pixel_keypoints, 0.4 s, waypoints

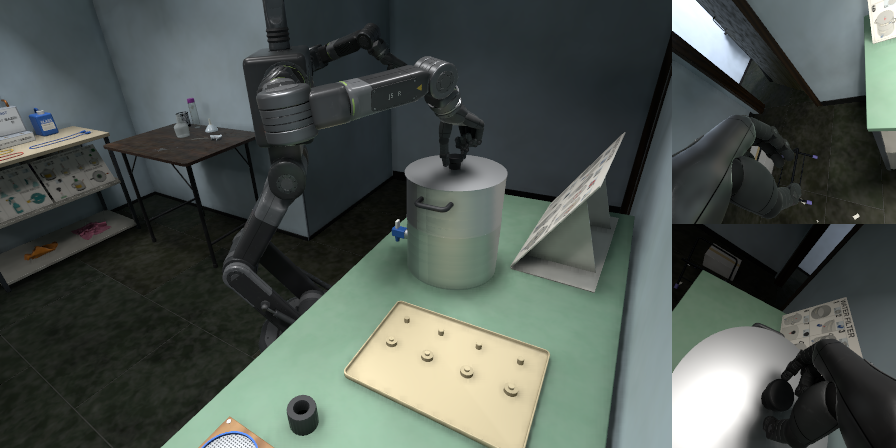R 281 -158 941, 8 88 47, 79 -34 51, 30, tips 15 16 124, 15 78 126, 7 43 74, -10 40 66, -22 40 59. L 240 -517 1535, 8 88 48, -100 8 2, 26, tips 15 -26 124, 24 -67 125, 6 -67 125, -10 -41 66, -21 -39 60. Base. Camera 641, -8 -87 -48

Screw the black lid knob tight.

R621322500620405487616393513t500500500m500500500r500500500l500500500 L561249500557299500566298500t500500500i500499500m500500500r500500500l500500500 B500500500
